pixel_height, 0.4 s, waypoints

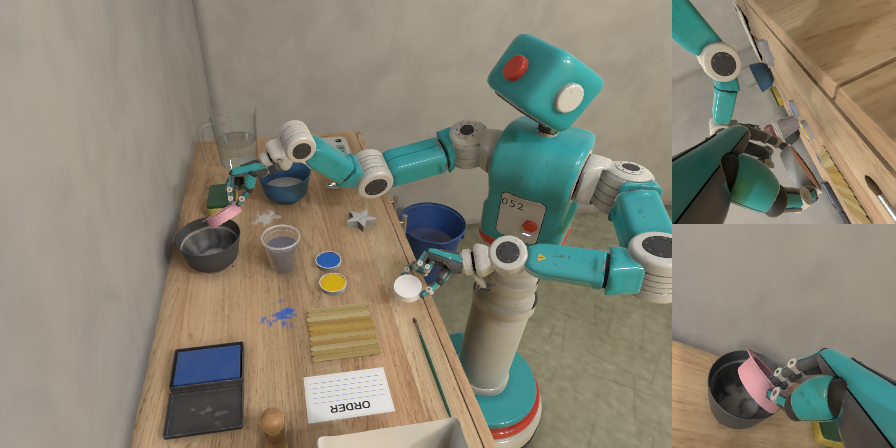R -193 484 713, -30 87 -40, -95 -22 22, 0, tips 10 27 81, 16 35 83, 4 36 82, -7 28 37, -14 27 34. L 134 563 572, -76 52 -39, 52 12 -85, 27, tips 10 -5 82, 10 -55 83, 4 -30 42, -6 -27 37, -14 -26 34. Camera 618, 0 60 80, 100 1 0

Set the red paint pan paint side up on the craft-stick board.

R235201134t505528482i495481489m499486490r500500500l500500500 L405276082559470484485t501486498i501515498m500500500r500501500l500500500
